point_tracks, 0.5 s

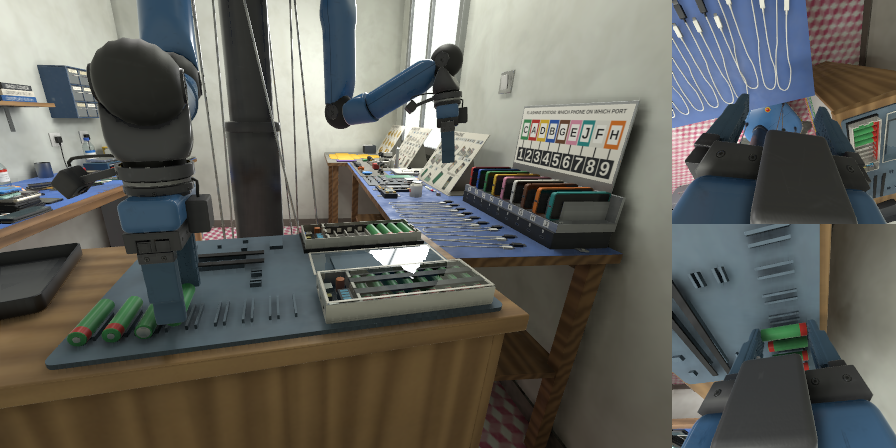R -183 81 359, -1 94 33, 21 32 -92, 64. L 289 -174 790, 11 96 25, -33 27 -91, 94. Base. Camera 1102, 1 -94 -33
0: (160.5, 191.9, 0.320)
1: (187.1, 274.9, 0.398)
2: (168.3, 313.4, 0.321)
10: (446.1, 106.3, 0.761)
11: (447.2, 157.2, 0.739)
12: (447.0, 154.0, 0.842)
base: (0.000, 0.000, 0.000)

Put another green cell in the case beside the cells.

0: (230.3, 150.3, 0.365)
1: (241.6, 233.9, 0.437)
2: (237.5, 254.4, 0.372)
10: (446.0, 106.2, 0.761)
11: (447.2, 157.1, 0.739)
12: (447.0, 154.0, 0.842)
